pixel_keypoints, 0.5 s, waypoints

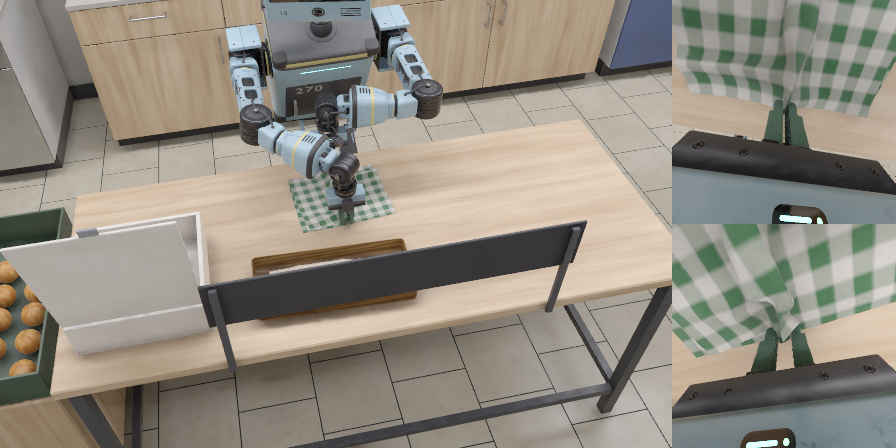R 32 -12 1931, 4 70 71, 98 -16 10, 19. L -18 -199 2061, 5 75 66, -98 16 -10, 5. Base. Camera 1386, -3 -70 -71

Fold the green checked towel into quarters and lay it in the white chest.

R508451500505494500515492500 L491361500489408500498407500 B500500500
